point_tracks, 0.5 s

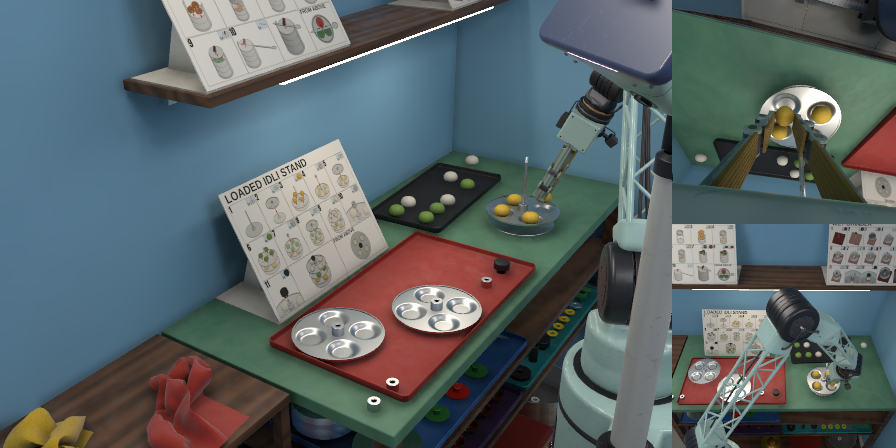R 548 -92 2006, -32 73 60, -53 39 -76, 36. Camera 1715, -2 -90 -43
0: (567.2, 151.5, 1.934)
1: (547.7, 184.0, 2.027)
2: (540.8, 191.5, 1.985)

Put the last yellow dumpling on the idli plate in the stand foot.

0: (567.1, 152.4, 1.935)
1: (547.9, 185.4, 2.027)
2: (541.3, 192.7, 1.985)
